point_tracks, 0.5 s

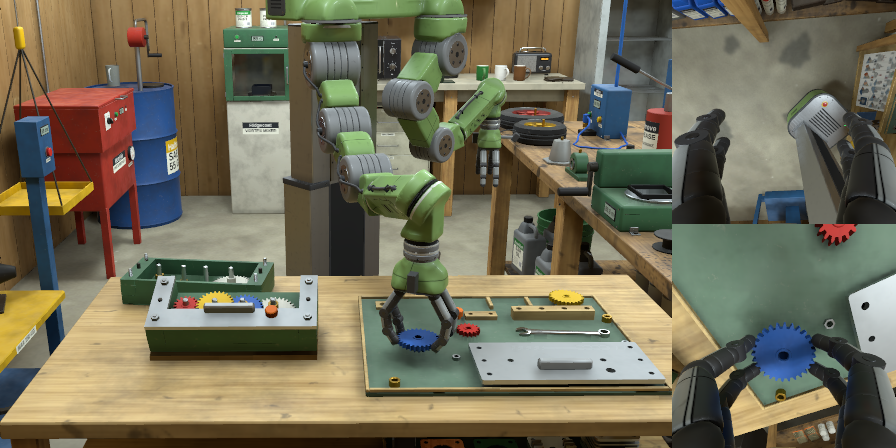R 144 197 1283, 0 95 31, 92 12 -38, 61, tips 19 -38 146, 18 38 146, -18 37 146, -18 -36 146. L 460 -145 2240, 0 95 31, -9 31 -95, 126, tips 18 74 147, 18 -74 147, -18 -74 147, -18 74 147. Base. Camera 1498, 0 -95 -31
0: (419.4, 271.8, 1.246)
1: (395.3, 331.7, 1.298)
2: (439.5, 339.8, 1.268)
3: (0.019, -0.038, 0.146)
4: (0.018, 0.038, 0.146)
5: (-0.018, 0.037, 0.146)
6: (-0.018, -0.036, 0.146)
10: (488.1, 136.6, 2.202)
11: (488.3, 181.6, 2.170)
12: (483.1, 169.6, 2.309)
13: (0.018, 0.074, 0.147)
14: (0.018, -0.074, 0.147)
15: (-0.018, -0.074, 0.147)
16: (-0.018, 0.074, 0.147)
base: (0.000, 0.000, 0.000)

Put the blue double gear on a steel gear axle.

0: (397.7, 250.7, 1.249)
1: (378.8, 311.2, 1.301)
2: (413.5, 318.7, 1.271)
3: (0.018, -0.019, 0.142)
4: (0.018, 0.009, 0.139)
5: (-0.018, 0.010, 0.139)
6: (-0.018, -0.010, 0.139)
10: (488.1, 136.6, 2.202)
11: (488.3, 181.6, 2.170)
12: (483.1, 169.7, 2.309)
